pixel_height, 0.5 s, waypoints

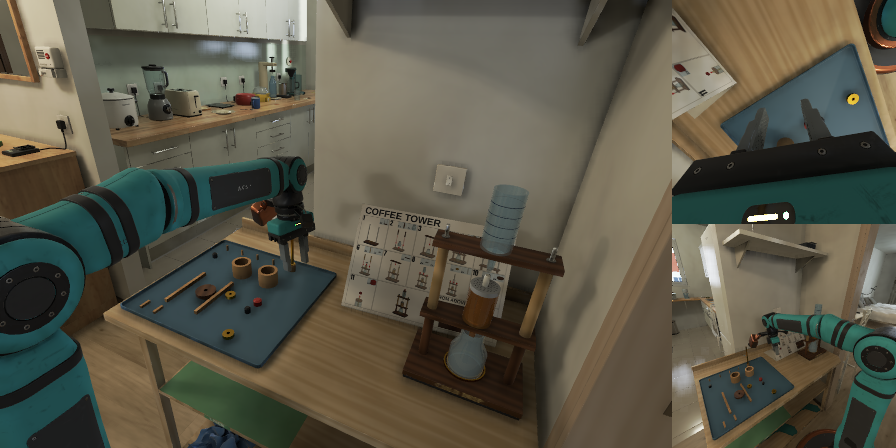R -81 489 770, 11 99 -10, -69 0 -72, 46. Base. Camera 676, 2 44 90, 100 -4 0

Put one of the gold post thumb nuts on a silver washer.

R239282070510511511500 B500500500
